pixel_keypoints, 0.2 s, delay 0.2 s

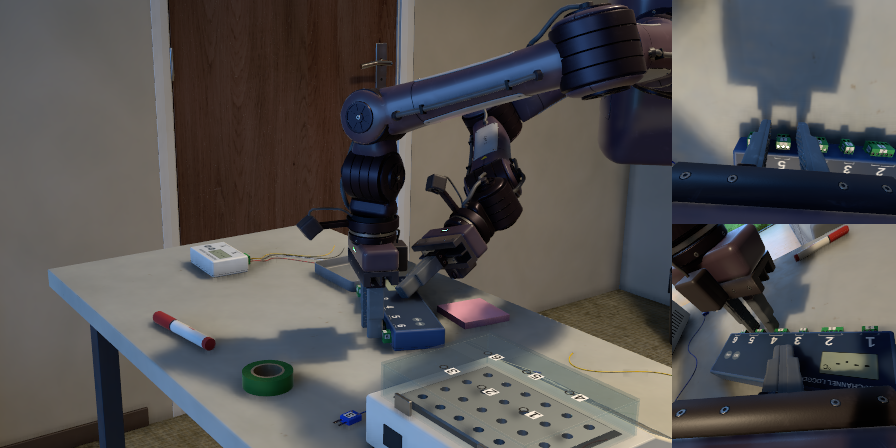R 102 92 1274, -69 59 -42, -46 8 88, 0. L 49 136 1203, 0 96 27, -17 -27 95, 28. Camera 474, 0 -96 -27

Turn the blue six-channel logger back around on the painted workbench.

R618535504572614505563614508 L534518499530636497537654501
